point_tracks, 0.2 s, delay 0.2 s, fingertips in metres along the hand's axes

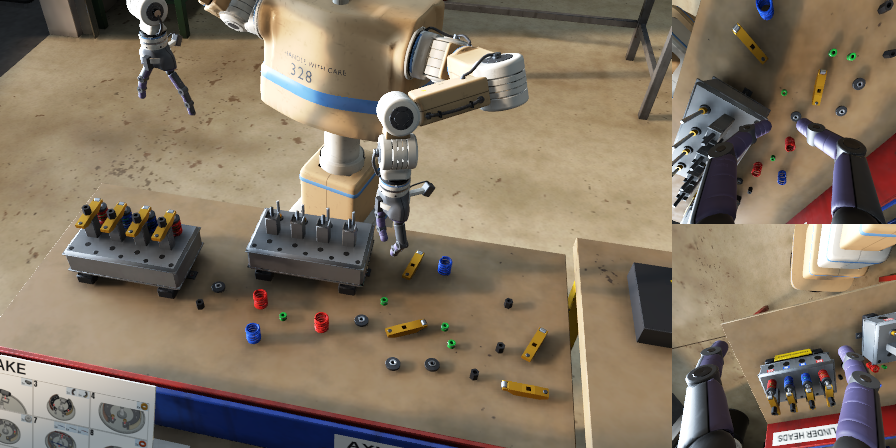R -403 -291 1544, -1 73 68, 88 33 -34, 126, tips 0 -74 146, 0 74 147. L 111 39 1349, -1 73 69, 40 63 -67, 29, tips 0 23 146, 0 -22 147. Base. Camera 1142, 1 -73 -68
0: (156.2, 54.5, 1.462)
1: (141.5, 92.3, 1.569)
2: (190.1, 108.6, 1.519)
3 thumb: (0.000, -0.074, 0.146)
4 index: (0.000, 0.074, 0.147)
10: (392.2, 198.2, 1.267)
11: (393.7, 249.5, 1.333)
12: (383.1, 234.2, 1.366)
13 thumb: (0.000, 0.023, 0.146)
14 index: (0.000, -0.022, 0.147)
base: (0.000, 0.000, 0.000)

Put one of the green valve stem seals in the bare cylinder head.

0: (156.3, 54.6, 1.461)
1: (141.5, 92.4, 1.568)
2: (190.2, 108.6, 1.519)
10: (389.8, 229.8, 1.326)
11: (391.1, 277.5, 1.392)
12: (381.0, 262.2, 1.424)
14 index: (0.000, -0.022, 0.146)
